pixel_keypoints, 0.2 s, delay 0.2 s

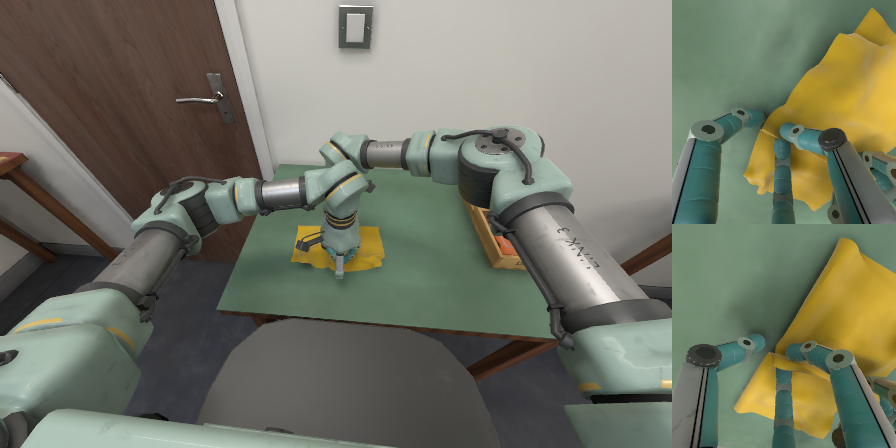R 12 12 679, 0 67 74, -2 74 -67, 21, tips 0 -32 147, 10 6 144, -11 6 144. L 9 94 603, 0 69 73, -85 -38 36, 16, tips 0 4 144, 28 -16 147, -10 -8 144. Base. Head 5 47. Camera 521, 0 -68 -74

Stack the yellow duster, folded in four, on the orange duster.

R504456499503500490503509508t500499499i494496497m506496497 L504506499499551495506556504t500495497i500500500m504504498 B500500500
